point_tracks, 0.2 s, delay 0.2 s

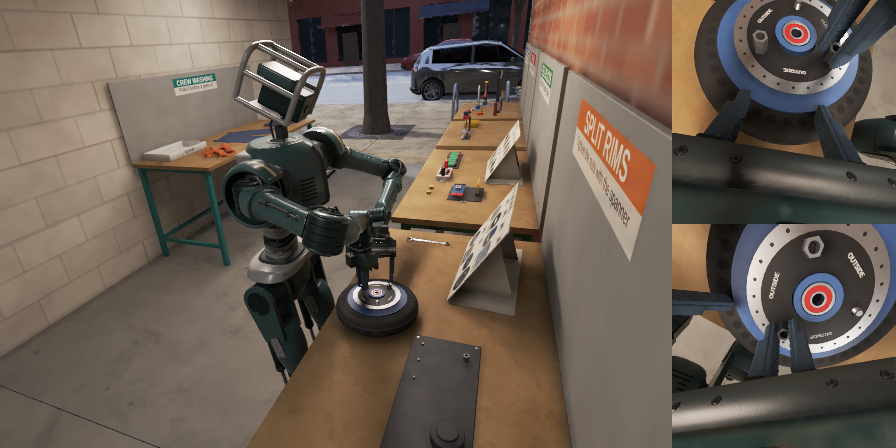R 81 181 1174, 8 91 41, 45 34 -83, 12. L 134 168 1239, -6 93 -36, -99 0 17, 70. Base. Camera 749, -8 -91 -41
0: (360.1, 248.1, 1.124)
1: (359.4, 280.9, 1.187)
2: (364.9, 285.9, 1.160)
10: (378.0, 240.4, 1.283)
11: (363.1, 276.1, 1.247)
12: (391.7, 276.6, 1.232)
base: (0.000, 0.000, 0.000)

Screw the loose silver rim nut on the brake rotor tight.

0: (360.2, 248.4, 1.124)
1: (364.0, 281.2, 1.185)
2: (360.3, 286.2, 1.163)
10: (378.2, 242.0, 1.285)
11: (363.4, 277.8, 1.252)
12: (391.8, 278.4, 1.237)
